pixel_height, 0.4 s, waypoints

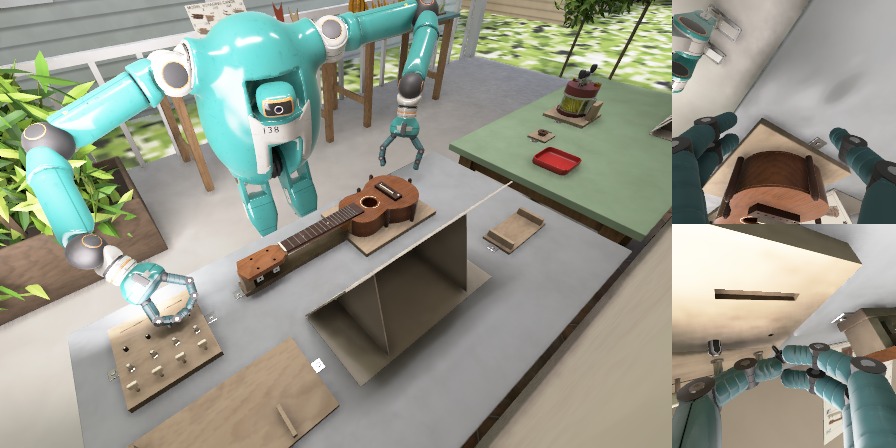R -334 612 393, 77 60 -21, 43 -26 86, 0, tips 0 -10 129, 12 7 131, -12 4 129. L 191 587 918, -8 96 -27, 95 0 -30, 89, tips 0 54 145, 12 -53 147, -12 -53 147. Base. Camera 646, -2 68 73, 100 3 0

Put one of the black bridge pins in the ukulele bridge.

R193310025499501500500t500502498i500497498m500500500 L399162059500500500499t500500500i500500500m500500500
